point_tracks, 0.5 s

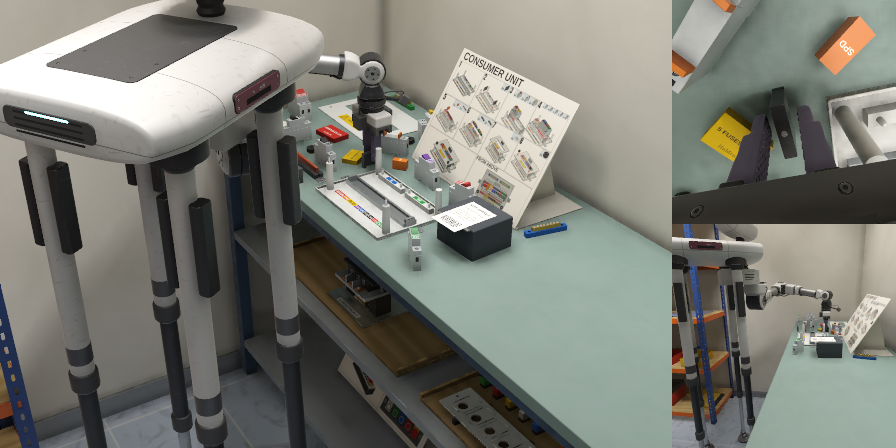R 89 -175 2394, 2 87 49, 51 42 -75, 25. Base. Camera 1077, -3 -87 -50
0: (370.6, 108.0, 2.335)
1: (366.1, 149.5, 2.411)
2: (375.7, 156.0, 2.377)
base: (0.000, 0.000, 0.000)

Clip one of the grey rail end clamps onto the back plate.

0: (370.0, 108.1, 2.334)
1: (368.5, 151.4, 2.401)
2: (372.8, 154.3, 2.386)
